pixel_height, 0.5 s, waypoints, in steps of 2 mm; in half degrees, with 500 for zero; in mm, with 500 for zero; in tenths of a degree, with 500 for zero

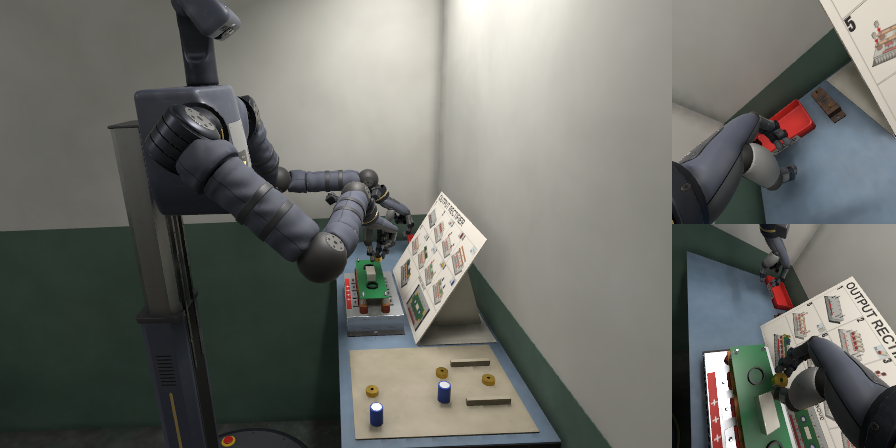R 95 486 1151, 0 100 0, 67 1 74, 17, tips 16 29 124, 24 60 126, 6 62 125, -10 42 56, -22 42 51. L 200 547 1484, 0 100 0, -100 0 -1, 29, tips 14 -25 124, 24 -69 125, 6 -69 125, -10 -40 66, -22 -39 60. Base. Camera 1475, -1 32 95, 100 4 0

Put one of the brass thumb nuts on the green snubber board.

R376246492500493500485t502516495i498491497m500494497r500500500l500500500 L397232464500500500501t500500500m500501500r500500500l500500500 B500500500
